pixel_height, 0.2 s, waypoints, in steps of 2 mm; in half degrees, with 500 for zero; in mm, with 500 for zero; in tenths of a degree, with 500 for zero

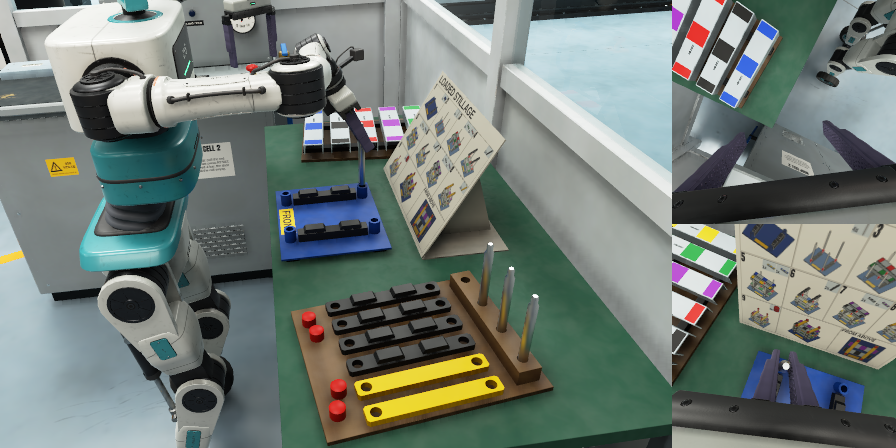R 49 563 1211, 43 89 14, 31 0 -95, 15. L -256 466 1617, 0 100 0, -74 0 -68, 128. Base. Camera 1539, -2 55 84, 100 4 0

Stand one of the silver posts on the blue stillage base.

R365144486500500500485 L253056536 B500500500
